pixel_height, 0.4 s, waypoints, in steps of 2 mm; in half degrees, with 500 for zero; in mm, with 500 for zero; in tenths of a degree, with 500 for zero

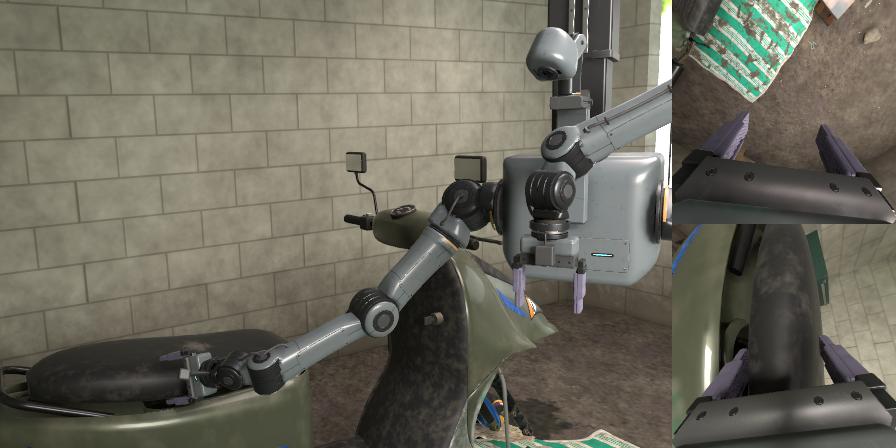R -426 594 1431, -86 26 44, -16 -95 26, 94. L 379 335 1104, 0 100 0, 86 0 -50, 94. Base. Camera 1413, -1 16 99, 100 4 0

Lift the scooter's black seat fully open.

R166379407500500500500 L547301539 B500500500
